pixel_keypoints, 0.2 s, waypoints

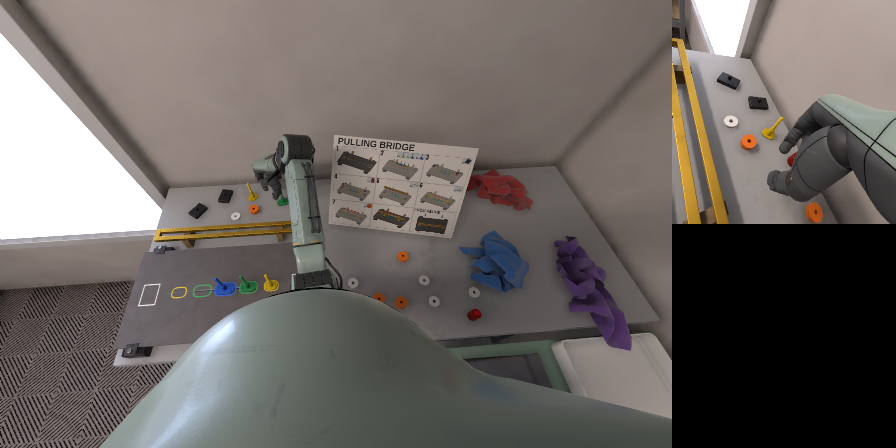R -211 -106 893, -6 59 81, -71 -60 38, 16, tips 20 32 148, 21 81 150, 8 52 89, -13 49 80. Base. Head -10 58. Camera 822, 0 -54 -84

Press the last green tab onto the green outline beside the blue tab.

R436399535442443535438437530t500500500i500500500m500500500r500500500 B500500500 E501500
